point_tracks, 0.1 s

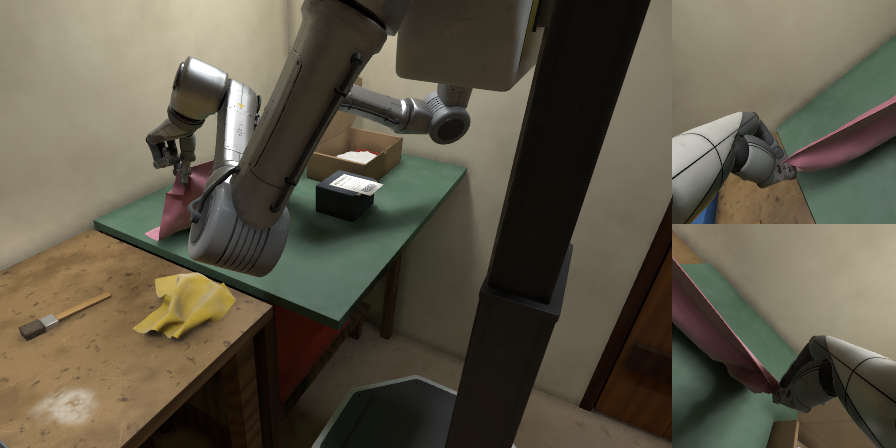R -126 -217 1145, 9 74 67, -85 -29 45, 0, tips 17 43 135, 18 58 136, 7 49 67, -11 46 60. L -320 -95 925, -2 87 49, 85 28 -45, 0, tips 17 -44 135, 18 -55 136, 7 -49 68, -11 -47 60. Base. Camera 1350, 3 -87 -50
0: (277.1, 94.1, 1.065)
1: (288.7, 138.8, 1.141)
2: (282.4, 137.2, 1.150)
3: (0.017, 0.043, 0.135)
4: (0.018, 0.058, 0.136)
5: (0.007, 0.049, 0.067)
6: (-0.011, 0.046, 0.060)
10: (170.6, 119.4, 0.866)
11: (183.0, 177.9, 0.921)
12: (176.4, 175.6, 0.930)
13: (0.017, -0.044, 0.135)
14: (0.018, -0.055, 0.136)
15: (0.007, -0.049, 0.068)
16: (-0.011, -0.047, 0.060)
base: (0.000, 0.000, 0.000)

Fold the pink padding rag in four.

0: (277.0, 94.5, 1.065)
1: (288.6, 139.2, 1.141)
2: (282.4, 137.5, 1.150)
3: (0.021, 0.075, 0.121)
4: (0.024, 0.025, 0.120)
10: (170.5, 119.9, 0.866)
11: (183.0, 178.3, 0.921)
12: (176.3, 176.0, 0.930)
13: (0.021, -0.075, 0.121)
14: (0.023, -0.026, 0.121)
15: (0.007, -0.048, 0.068)
